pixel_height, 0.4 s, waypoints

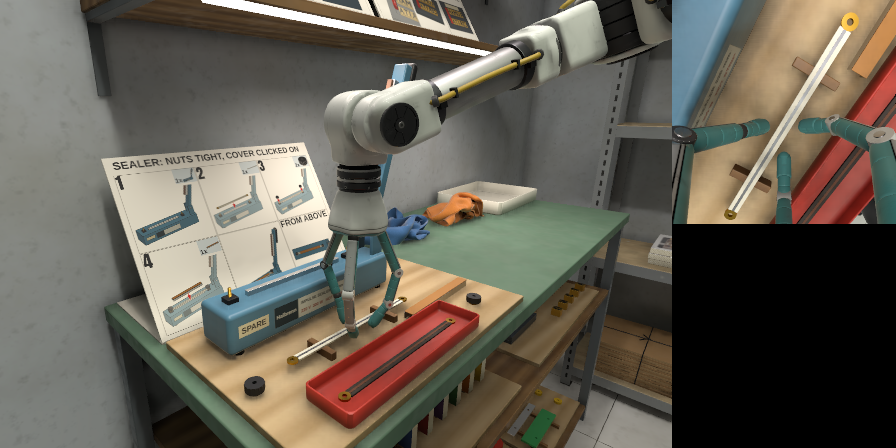R 31 309 543, 0 100 0, 72 0 -70, 34, tips 0 -23 200, 20 12 199, -20 12 199. Camera 342, 0 28 96, 100 0 0

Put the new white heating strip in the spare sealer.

R356321034500501501488t500508500i494497500m506497500
